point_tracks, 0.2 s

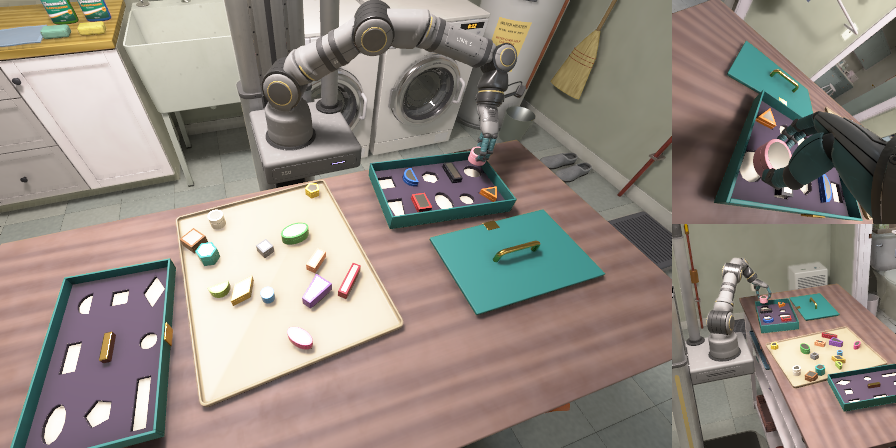R 378 -189 871, -2 65 76, -19 74 -64, 39, tips 13 14 104, 20 65 105, 5 65 105. Base. Camera 1478, 2 -65 -76
0: (497.3, 108.9, 0.780)
1: (478.6, 144.0, 0.890)
2: (480.6, 157.6, 0.852)
3: (0.013, 0.014, 0.104)
4: (0.020, 0.065, 0.105)
5: (0.005, 0.065, 0.105)
base: (0.000, 0.000, 0.000)

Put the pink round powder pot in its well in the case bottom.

0: (496.5, 111.9, 0.785)
1: (478.1, 148.1, 0.890)
2: (479.7, 158.4, 0.862)
3: (0.014, 0.028, 0.102)
4: (0.019, 0.057, 0.104)
5: (0.005, 0.059, 0.104)
